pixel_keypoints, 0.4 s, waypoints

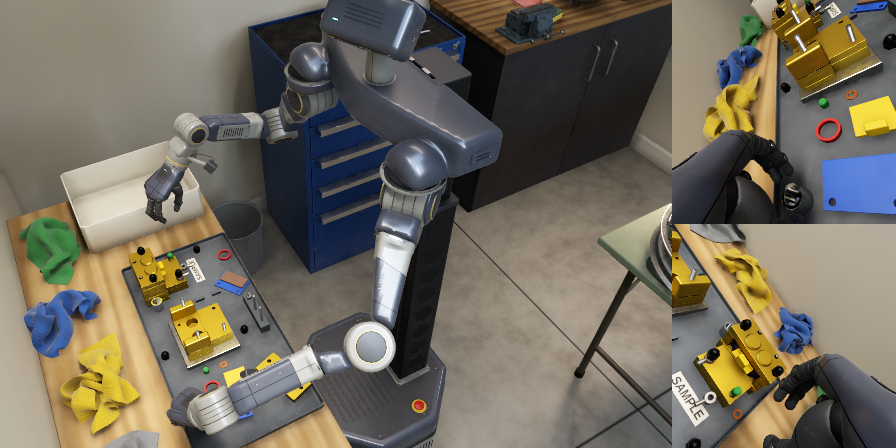R -439 -30 1603, -8 65 75, -66 53 -53, 33, tips 15 22 125, 24 71 125, 6 71 125, -10 40 66, -21 39 59. L -291 424 1315, 0 71 70, 75 46 -47, 39, tips 15 -20 124, 24 -74 126, 7 -74 125, -9 -40 66, -21 -39 60. Base. Camera 1272, 0 -71 -71

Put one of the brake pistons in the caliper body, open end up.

R327433500t500500500i499499500m500500500r500500500l500500500 L356752506376809504356782506t500500500m500501500r500500500l500500499 B500500500
